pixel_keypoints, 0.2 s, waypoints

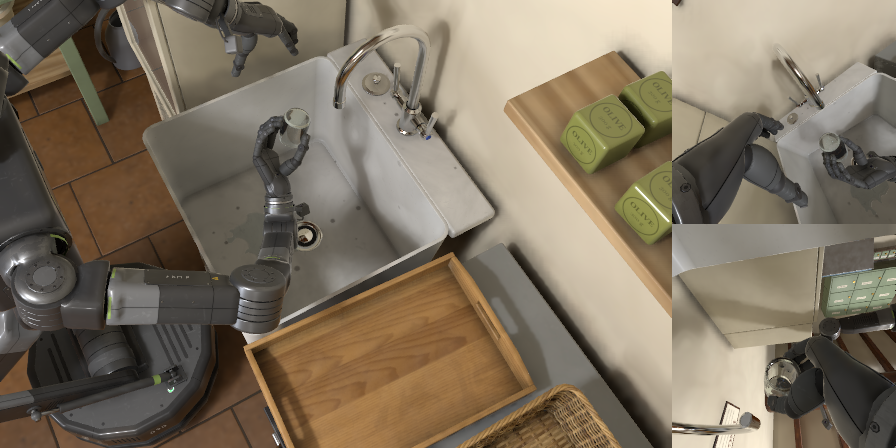R -89 -193 1385, 51 -74 -43, -74 -64 21, 46, tips 16 15 125, 21 75 126, 4 76 126, -12 69 122, -28 70 109. L -132 -305 1248, -3 45 89, -87 42 -25, 96, tips 15 12 123, 21 -106 124, 4 -106 125, -13 -107 122, -28 -104 102. Camera 1585, 3 -45 -89

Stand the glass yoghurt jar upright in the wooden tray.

R434421497465364488447343487t500518497i500488498m500493498r500500500l500500500 L424183500400271500456237500
